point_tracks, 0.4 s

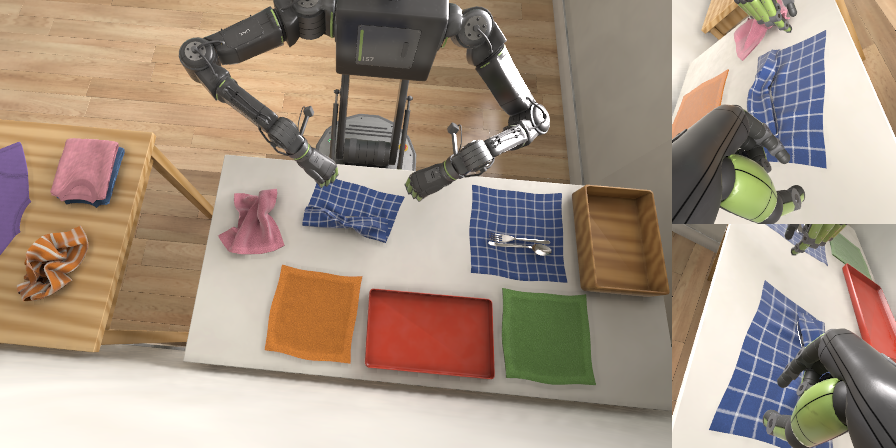R -35 -147 1134, 1 29 96, 89 43 -13, 15, tips 15 26 124, 15 67 125, 6 44 74, -10 40 66, -21 39 60. L 245 -105 1110, 1 30 95, 98 -20 5, 14, tips 15 -27 124, 15 -67 125, 6 -44 75, -10 -40 66, -22 -40 60. Base. Camera 1125, 0 -29 -96
0: (322.0, 157.1, 1.019)
1: (318.5, 172.6, 1.137)
2: (328.6, 177.3, 1.132)
3: (0.015, 0.026, 0.124)
4: (0.015, 0.067, 0.125)
5: (0.006, 0.044, 0.074)
6: (-0.010, 0.040, 0.066)
7: (-0.021, 0.039, 0.060)
10: (425.7, 170.6, 0.996)
11: (422.1, 186.8, 1.111)
12: (411.1, 189.0, 1.109)
13: (0.015, -0.027, 0.124)
14: (0.015, -0.067, 0.125)
15: (0.006, -0.044, 0.075)
16: (-0.010, -0.040, 0.066)
17: (-0.022, -0.040, 0.060)
base: (0.000, 0.000, 0.000)

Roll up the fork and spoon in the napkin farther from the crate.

0: (321.9, 152.3, 1.033)
1: (318.0, 168.9, 1.149)
2: (328.6, 171.9, 1.146)
4: (0.015, 0.067, 0.126)
10: (413.7, 171.2, 1.008)
11: (411.7, 188.6, 1.122)
12: (400.4, 187.7, 1.123)
14: (0.015, -0.068, 0.125)
17: (-0.021, -0.039, 0.060)
